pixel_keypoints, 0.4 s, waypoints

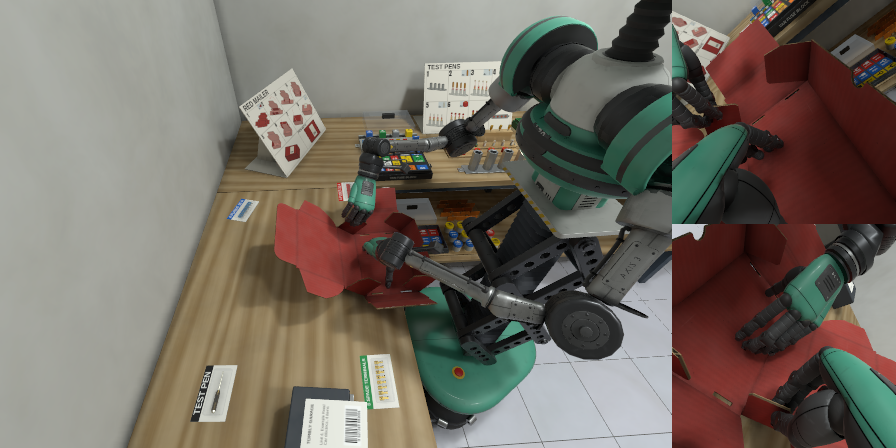R 60 -10 932, -33 62 71, -1 75 -66, 0, tips 13 38 124, 20 51 125, 4 52 125, -13 48 122, -27 49 109. L 132 121 882, 0 70 71, 13 70 -70, 96, tips 16 13 122, 21 -105 124, 4 -110 124, -13 -107 122, -28 -103 103. Base. Camera 713, -1 -72 -69

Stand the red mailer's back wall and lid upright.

R551462515529495511528502511t504512496i500492497m500497499r500498499l499500500 L549525513550590512541546507t500495501i500500501m498508503r500501500l500499500 B500500500
